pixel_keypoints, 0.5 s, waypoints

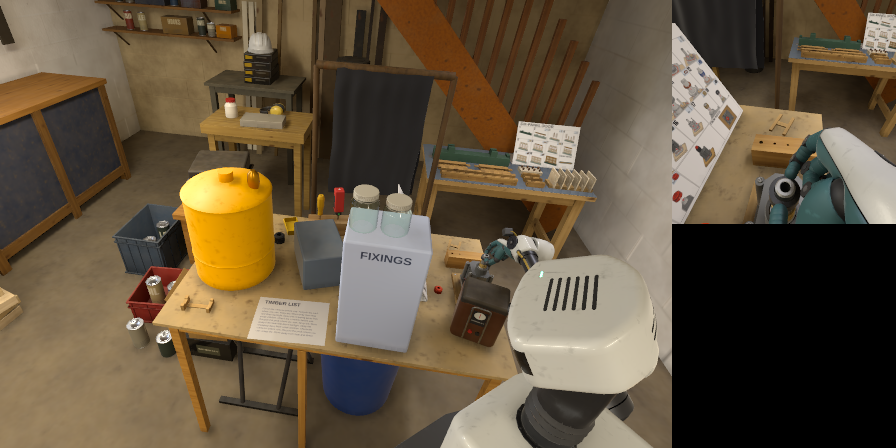R 540 126 1354, -56 56 61, 31 -54 78, 15, tips 17 25 107, 17 67 108, 6 45 63, -10 42 56, -22 42 51. Base. Camera 1038, 5 -82 -57

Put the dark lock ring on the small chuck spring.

R672530508645559512645554504t500505498i501492497m500500500r500500500l500500500 B500500500
